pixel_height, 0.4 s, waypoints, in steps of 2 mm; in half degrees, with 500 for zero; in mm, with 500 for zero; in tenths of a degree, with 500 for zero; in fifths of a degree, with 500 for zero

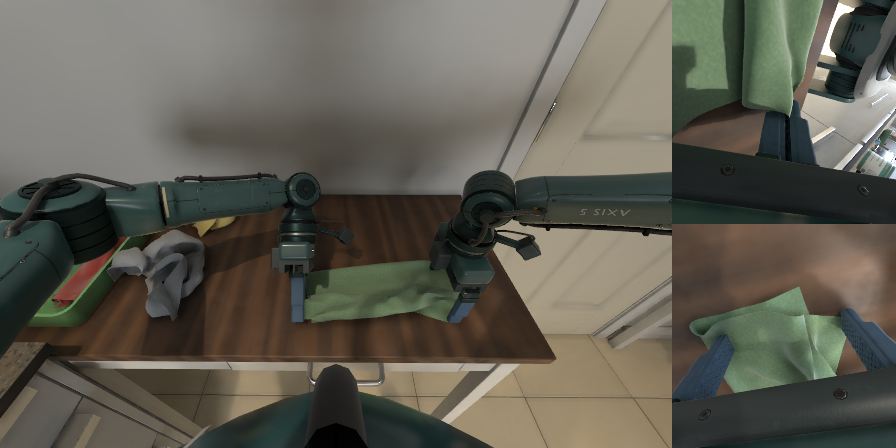R 203 420 287, 0 100 1, 1 1 -100, 102. L -64 414 233, 1 69 -73, 1 -73 -69, 2. Base. Head 0 42. Camera 1284, 0 67 74, 100 0 0

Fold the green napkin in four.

R444288432503501500500 L297312435500500500501 B500500500
